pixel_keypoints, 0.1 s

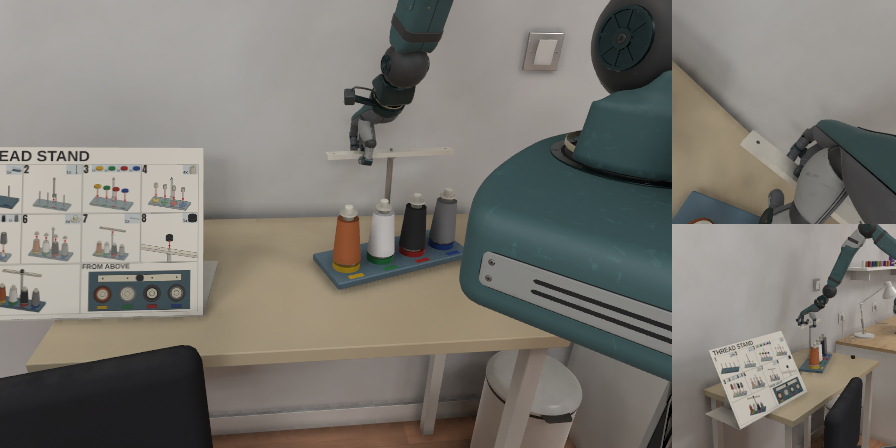R 45 -126 962, -14 90 41, -22 -44 87, 24, tips 16 20 107, 17 74 108, 6 44 75. Base. Camera 1309, 3 -90 -44

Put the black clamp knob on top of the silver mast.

R529319487522415484515403490t500500500i500500500m500500500
